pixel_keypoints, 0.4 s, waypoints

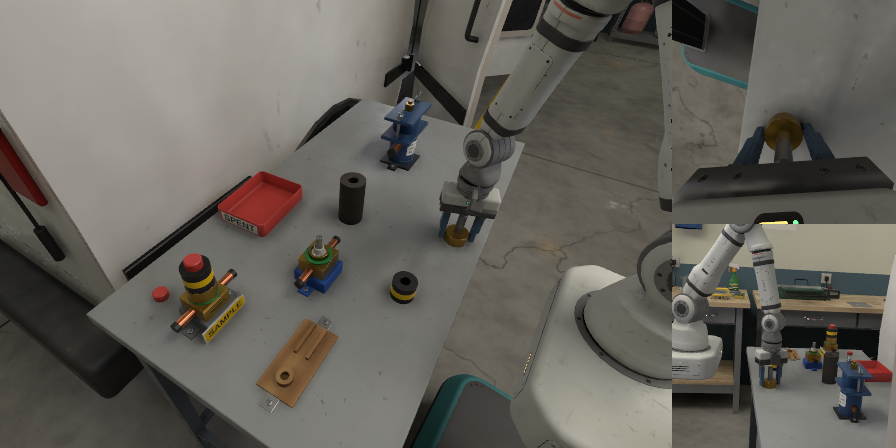R 272 21 823, -4 73 68, -98 -16 12, 55. Base. Camera 1387, 3 -73 -68

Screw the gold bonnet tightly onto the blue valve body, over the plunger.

R634444491633511494605506490 B500500500
